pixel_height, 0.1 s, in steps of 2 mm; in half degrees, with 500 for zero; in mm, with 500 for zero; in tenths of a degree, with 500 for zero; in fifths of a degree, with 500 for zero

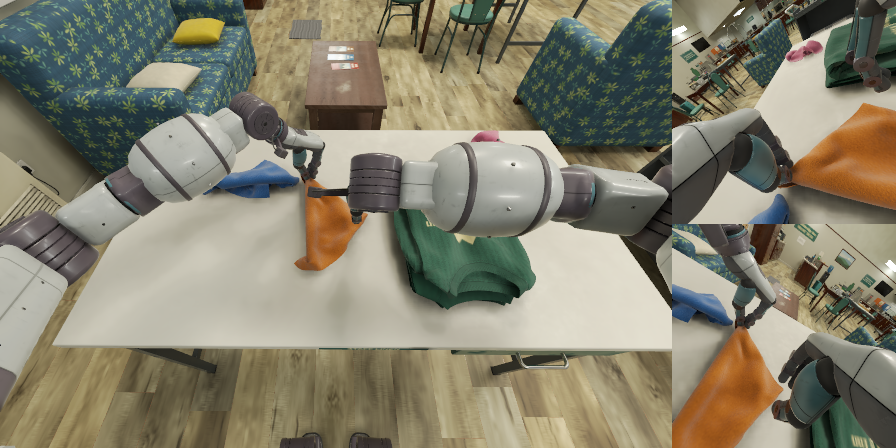R 55 524 411, -1 100 2, 14 -2 99, 31, tips 22 32 153, 30 83 154, 6 83 154. L -78 566 582, -1 100 -1, -78 -1 -63, 0, tips 20 -47 153, 29 -62 155, 6 -61 154. Base. Head 0 55. Camera 1422, 0 82 57, 100 0 0

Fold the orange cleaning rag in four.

R359207444500518499501t500500501i500500500m500500500 L309172428500504500500t503482494i500513495m500503498 B500500500 E500499
